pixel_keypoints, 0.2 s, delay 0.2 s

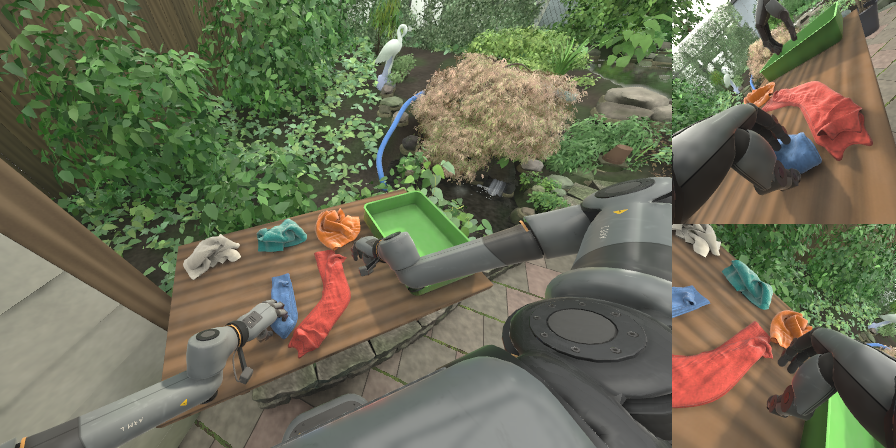R 86 127 718, 0 68 73, -42 -66 62, 45, tips 16 16 124, 26 77 125, 6 78 125, -15 78 121. L -181 301 668, 9 54 83, -54 73 -42, 38, tips 17 -20 124, 26 -74 124, 6 -74 125, -15 -74 121. Base. Camera 746, 0 -68 -73

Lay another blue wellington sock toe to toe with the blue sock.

R529522500532571496520544504t500500500i500500500m500500500r500500500 L426641523433667517447637522t500500500i500500500m500500500r500500500 B500500500
